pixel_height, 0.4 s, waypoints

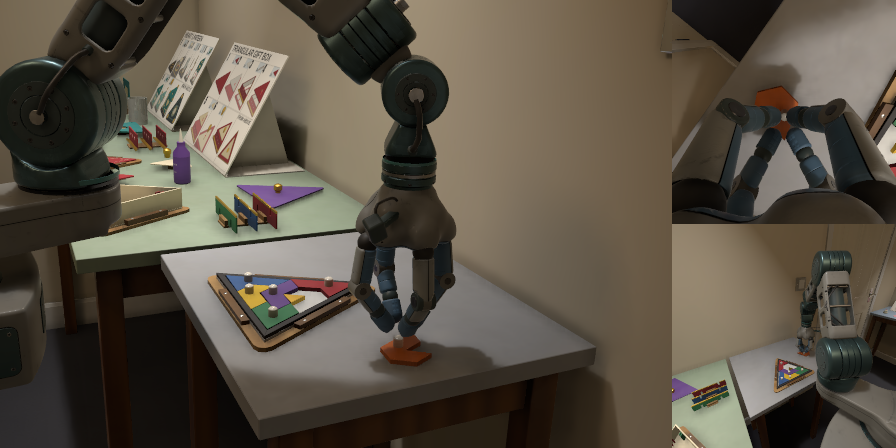R 84 357 775, 0 100 0, -35 0 94, 15, tips 0 -17 157, 17 0 157, 0 17 158, -17 0 157. Base. Camera 402, 1 30 95, 100 -3 0

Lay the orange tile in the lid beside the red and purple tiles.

R398332023500500500501t500500500i500500500m500499500r500500500 B500500500
